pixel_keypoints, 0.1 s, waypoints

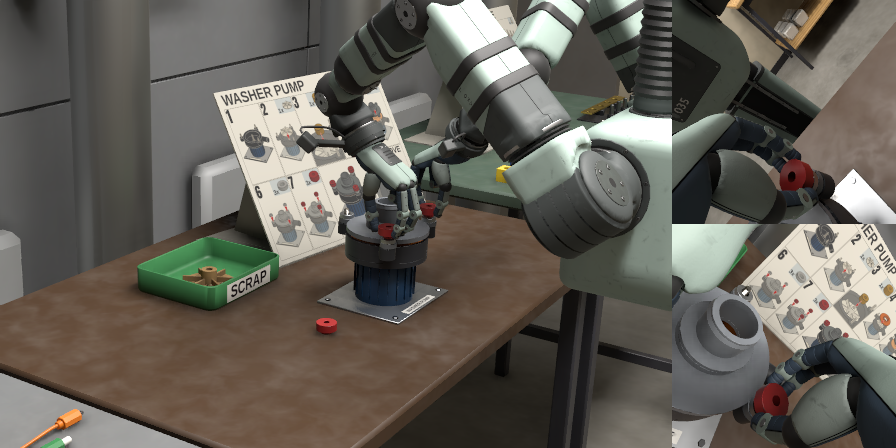R 141 -26 1698, -4 95 32, -65 -27 71, 24, tips 13 20 104, 21 57 106, 5 58 106, -8 36 47. L 74 4 1597, -3 95 31, -84 -19 51, 24, tips 14 -21 105, 21 -57 106, 5 -58 106, -9 -36 47. Base. Camera 643, 3 -95 -32

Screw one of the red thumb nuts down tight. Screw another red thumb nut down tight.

R597358500604476503581468498t500500500i500500500m500500500r500499501 L555382500538500497565506503t500500500i500500500m500500500r500500500 B500500500
